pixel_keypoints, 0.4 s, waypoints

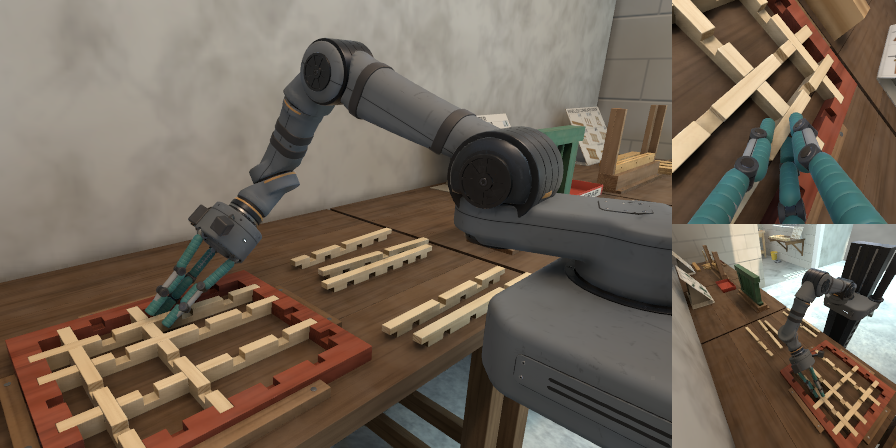R -281 143 736, -58 76 -29, -47 -60 -65, 21. Base. Camera 397, 1 -95 -31

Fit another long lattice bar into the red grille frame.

R375545501338644507314619494
